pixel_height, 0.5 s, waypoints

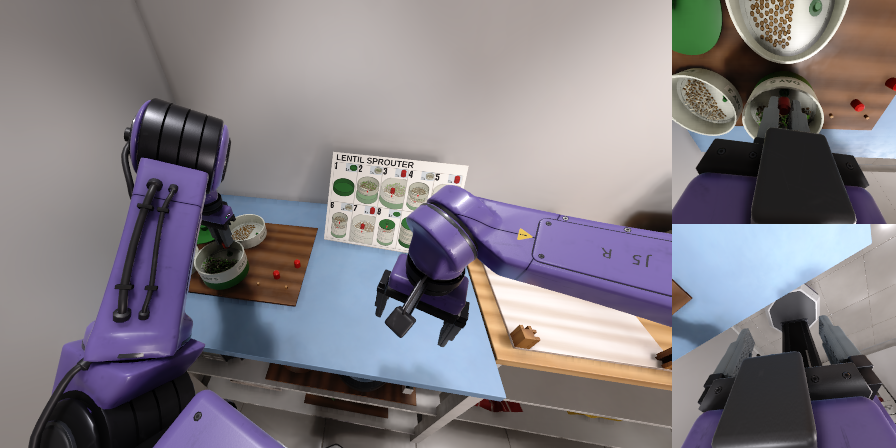R 125 392 198, 0 100 0, 88 0 -47, 94. L -331 525 514, 0 100 0, 96 0 -29, 18. Base. Camera 631, 0 67 75, 100 0 0

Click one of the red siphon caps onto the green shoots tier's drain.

R410319239 L226246079500499500482 B501500499
